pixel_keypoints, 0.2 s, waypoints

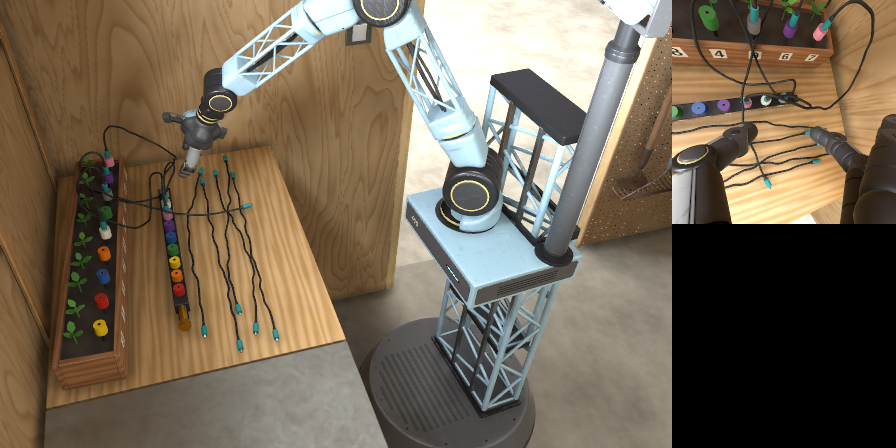R -412 -182 1706, -48 51 72, -5 -83 55, 70, tips 0 -48 174, 30 124 158, 0 46 176, -30 125 157. Base. Camera 2073, 2 -75 -66

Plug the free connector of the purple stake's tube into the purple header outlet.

R384369518382430522379400518t500507490i500501499m500493490r500500500 B500500500
